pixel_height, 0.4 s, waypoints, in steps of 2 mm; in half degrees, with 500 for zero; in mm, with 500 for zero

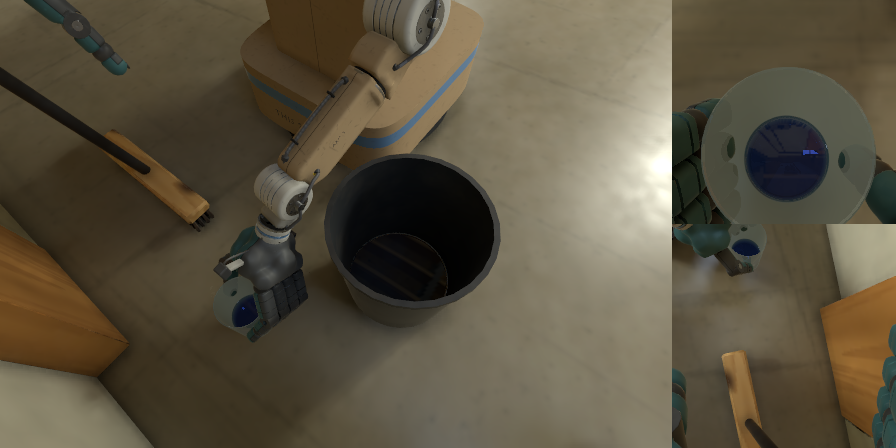R -433 337 426, 7 91 -40, -77 -20 -60, 156, tips 0 -96 181, 43 93 184, 14 93 184, -14 93 184, -43 93 184. L -217 723 213, -37 81 -45, -78 -1 62, 84, tips 0 59 180, 43 -51 183, 14 -51 183, -14 -51 183, -43 -51 183. Camera 833, -6 88 47, 100 7 0

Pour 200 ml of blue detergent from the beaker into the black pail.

R041076248500500500500i500500500m500500500r500500500l500500500 L256307042499500500485t500478498i500509499m500510499r500509499l500509499
